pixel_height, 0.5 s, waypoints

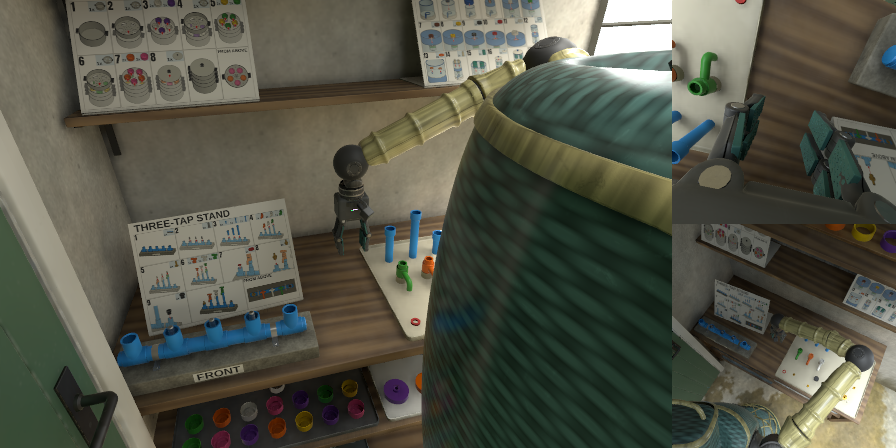R 23 537 860, -1 100 1, -97 -1 -23, 56. Base. Camera 722, -2 48 88, 100 4 0

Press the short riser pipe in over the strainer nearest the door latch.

R403216201499500499500 B500500500
